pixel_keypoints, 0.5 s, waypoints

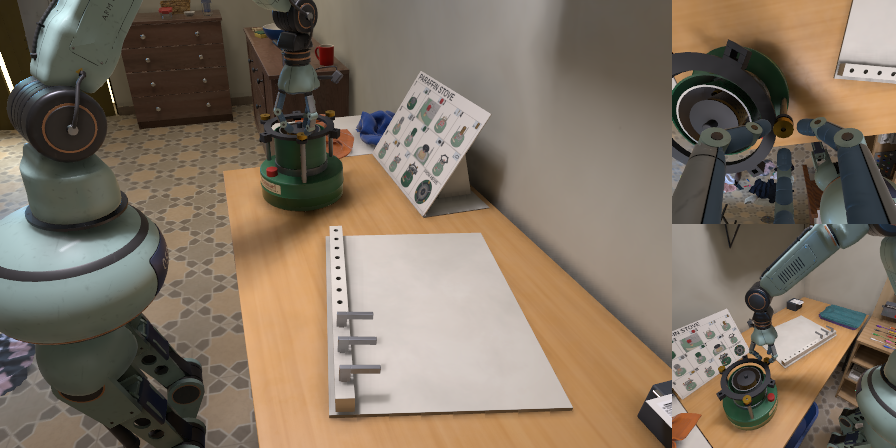R -84 -237 1151, 1 85 53, -40 49 -77, 35, tips 0 -26 146, 22 13 147, -22 13 146. Base. Camera 644, -1 -85 -53

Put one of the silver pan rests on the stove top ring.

R462272490469343488460352492t500504500i495498500m504497500 B500500500
